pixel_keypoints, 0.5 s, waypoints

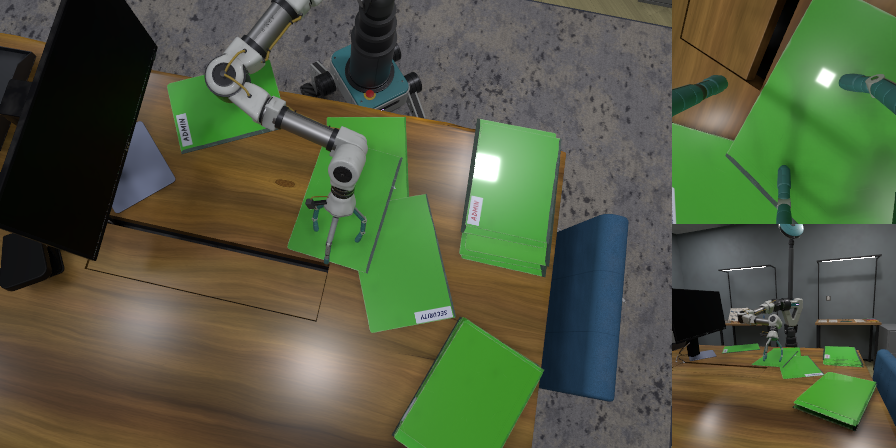R -7 52 1413, -11 66 74, 27 -70 67, 125, tips 0 -69 199, 60 33 200, -60 35 199. Base. Camera 1418, 1 -25 -97

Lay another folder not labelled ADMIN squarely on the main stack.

R512439515499512512512457515t500500500i500502499m500500500 B500500500
